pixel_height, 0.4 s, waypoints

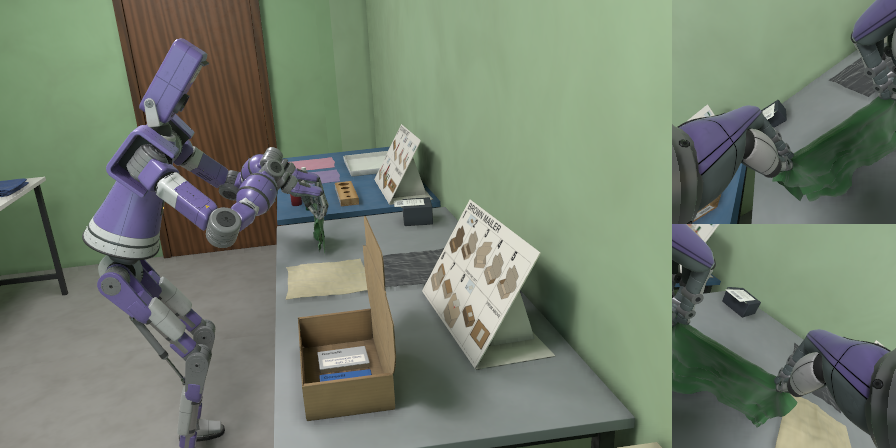R -116 630 1943, 20 98 3, 97 -21 9, 0, tips 13 42 125, 20 48 125, 4 52 126, -13 47 122. L -132 631 2113, 21 98 2, -97 21 -9, 0, tips 14 -38 124, 21 -49 125, 4 -49 125, -12 -47 122. Base. Camera 779, -3 33 95, 100 9 0

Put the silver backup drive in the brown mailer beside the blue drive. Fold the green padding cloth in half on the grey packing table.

R318214148500500500500t505533484i499483492m501489494r500500500 L315200147500500501500t505468484i497518491m501509495r500500500 B500500500
